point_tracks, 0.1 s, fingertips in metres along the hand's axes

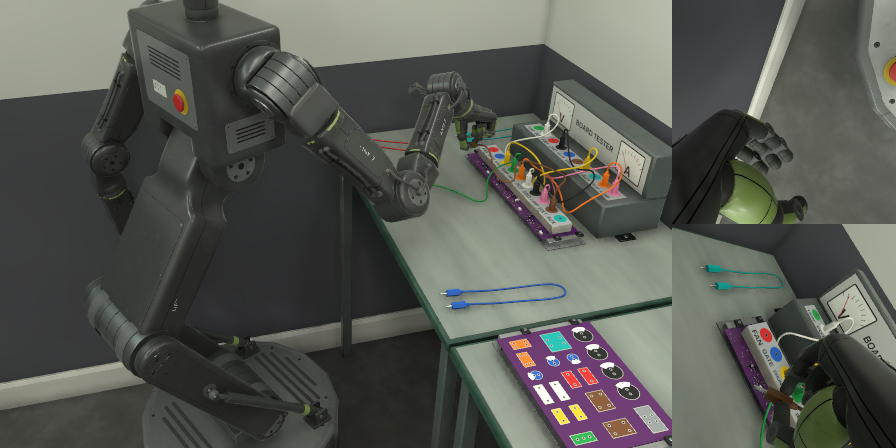R 328 -181 1648, 18 83 53, 68 -49 54, 1, tips 18 34 106, 19 57 108, 6 45 63, -10 43 56, -22 42 51. L -572 254 1845, -32 92 -21, 6 -20 -98, 36, tips 15 -21 124, 21 -72 126, 4 -73 125, -12 -73 122, -27 -75 109. Base. Camera 1668, -1 -83 -55
0: (469.4, 100.1, 1.585)
1: (470.5, 148.8, 1.642)
2: (475.7, 144.9, 1.654)
3 thumb: (0.018, 0.034, 0.106)
4 index: (0.019, 0.057, 0.108)
5 middle: (0.006, 0.045, 0.063)
6 ring: (-0.010, 0.043, 0.056)
7 little: (-0.022, 0.042, 0.051)
10: (136.9, 276.3, 1.870)
11: (117.2, 318.1, 1.818)
12: (122.3, 319.4, 1.873)
13 thumb: (0.015, -0.021, 0.124)
14 index: (0.021, -0.072, 0.126)
15 middle: (0.004, -0.073, 0.125)
16 ring: (-0.012, -0.073, 0.122)
17 little: (-0.027, -0.075, 0.109)
base: (0.000, 0.000, 0.000)

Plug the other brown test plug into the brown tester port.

0: (473.7, 92.9, 1.564)
1: (482.0, 142.8, 1.611)
2: (486.4, 138.9, 1.623)
3 thumb: (0.018, 0.039, 0.104)
4 index: (0.019, 0.052, 0.106)
5 middle: (0.006, 0.044, 0.062)
6 ring: (-0.011, 0.042, 0.056)
10: (136.9, 276.3, 1.870)
11: (117.2, 318.1, 1.818)
12: (122.4, 319.4, 1.873)
13 thumb: (0.015, -0.021, 0.125)
17 little: (-0.027, -0.076, 0.110)
